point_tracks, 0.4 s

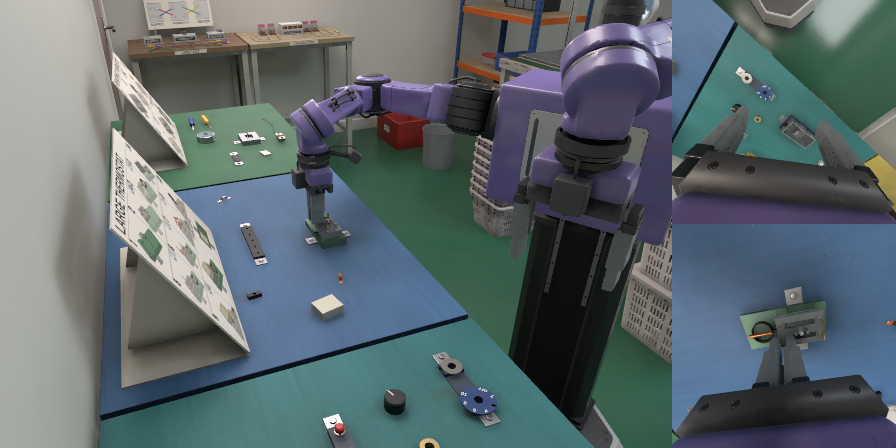R -43 -18 1117, 2 87 49, 35 45 -82, 9. L 261 41 588, 2 87 49, 77 30 -56, 94. Camera 1426, -2 -87 -49
0: (313.2, 163.9, 1.059)
1: (313.1, 212.1, 1.129)
2: (317.4, 217.9, 1.105)
10: (585.2, 161.6, 0.529)
11: (615.5, 276.5, 0.556)
12: (513.9, 243.0, 0.620)

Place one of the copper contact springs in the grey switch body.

0: (312.9, 159.6, 1.055)
1: (312.8, 208.3, 1.125)
2: (317.1, 214.0, 1.101)
10: (584.6, 162.0, 0.530)
11: (615.0, 276.8, 0.556)
12: (513.4, 243.3, 0.620)
